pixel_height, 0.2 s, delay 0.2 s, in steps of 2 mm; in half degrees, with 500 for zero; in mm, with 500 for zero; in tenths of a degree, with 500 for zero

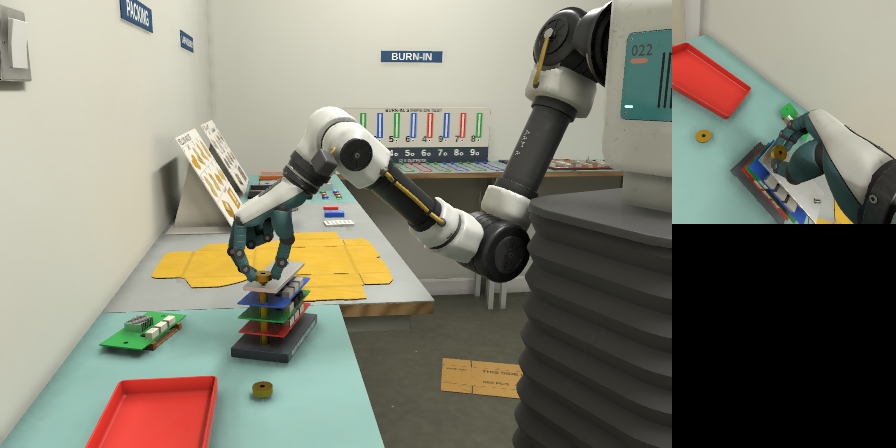R -106 257 815, 0 100 1, -100 0 -7, 19, tips 16 29 124, 24 63 125, 6 63 125, -10 41 57, -21 39 52. Base. Camera 1190, 0 22 97, 100 0 0

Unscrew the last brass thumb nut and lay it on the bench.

R262269467500402499485t497513496i499493498m500494497r499502499l500501499 B500500500
